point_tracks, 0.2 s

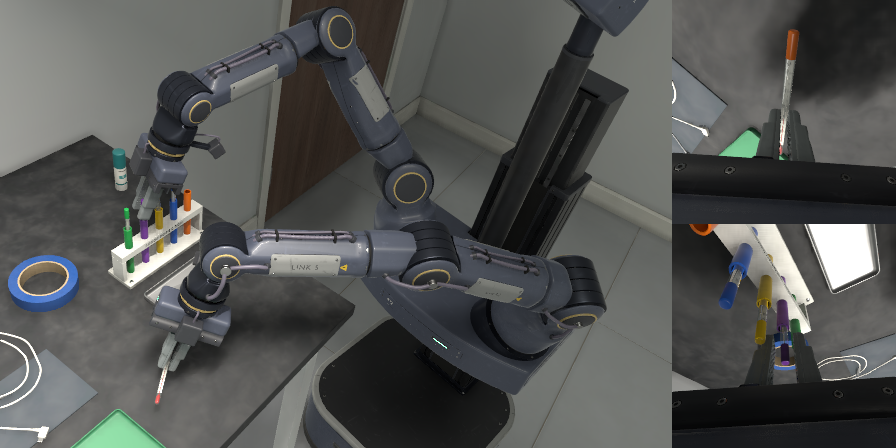R -340 -28 1095, -45 77 46, 50 64 -58, 18. L -265 216 991, -46 79 41, 88 35 31, 7. Camera 907, 17 -73 -67
0: (163.8, 150.8, 1.040)
1: (138.1, 200.0, 1.106)
2: (145.1, 213.7, 1.084)
10: (196.4, 303.5, 0.942)
11: (176.4, 361.5, 0.995)
12: (160.1, 356.7, 0.986)

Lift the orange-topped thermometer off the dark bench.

0: (164.0, 150.6, 1.039)
1: (138.2, 199.8, 1.105)
2: (145.1, 213.5, 1.083)
10: (202.0, 283.8, 0.919)
11: (179.6, 339.0, 0.979)
12: (167.2, 336.1, 0.971)
